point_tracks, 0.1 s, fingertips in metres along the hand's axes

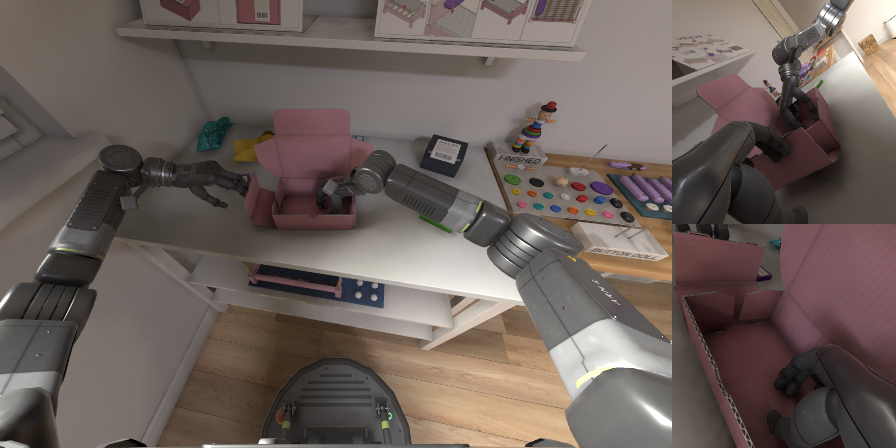R -24 -39 658, -19 69 70, -57 -66 49, 23, tips 17 30 123, 24 70 126, 7 67 122, -10 41 65, -21 39 58. L -273 -68 601, 46 44 77, -87 41 28, 60, tips 15 -10 124, 24 -84 125, 6 -84 126, -10 -40 66, -21 -39 60. Base. Head 0 46. Camera 515, 0 -61 -79
0: (334.4, 175.1, 0.575)
1: (330.9, 214.4, 0.648)
2: (322.7, 205.0, 0.669)
3 thumb: (0.017, 0.030, 0.123)
4 index: (0.024, 0.070, 0.126)
5 middle: (0.007, 0.067, 0.122)
6 ring: (-0.010, 0.041, 0.065)
7 little: (-0.021, 0.039, 0.058)
10: (189.1, 168.9, 0.509)
11: (221.3, 203.8, 0.612)
12: (243.5, 190.4, 0.590)
13 thumb: (0.015, -0.010, 0.124)
14 index: (0.024, -0.084, 0.125)
15 middle: (0.006, -0.084, 0.126)
16 ring: (-0.010, -0.040, 0.066)
17 little: (-0.021, -0.039, 0.060)
base: (0.000, 0.000, 0.000)
head: (-0.001, 0.798)

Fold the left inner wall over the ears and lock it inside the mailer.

0: (335.0, 180.5, 0.587)
1: (332.7, 219.6, 0.657)
2: (323.3, 209.2, 0.682)
3 thumb: (0.015, 0.025, 0.124)
4 index: (0.024, 0.069, 0.126)
5 middle: (0.007, 0.070, 0.125)
10: (204.0, 174.9, 0.522)
11: (239.3, 205.8, 0.625)
12: (258.3, 191.0, 0.592)
15 middle: (0.006, -0.084, 0.125)
16 ring: (-0.010, -0.041, 0.066)
